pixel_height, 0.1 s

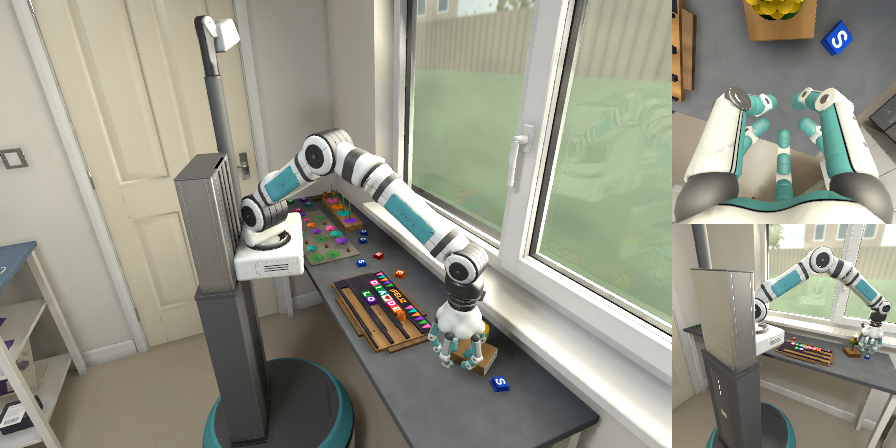R 244 666 671, 0 100 1, -13 1 -99, 39, tips 0 -27 146, 26 -9 146, 16 22 146, -17 22 146, -27 -8 146. Base. Camera 776, -2 42 91, 100 6 0

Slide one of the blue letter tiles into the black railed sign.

R481355110499509500501i501500500m500500500r501500500l500500500 B500500500
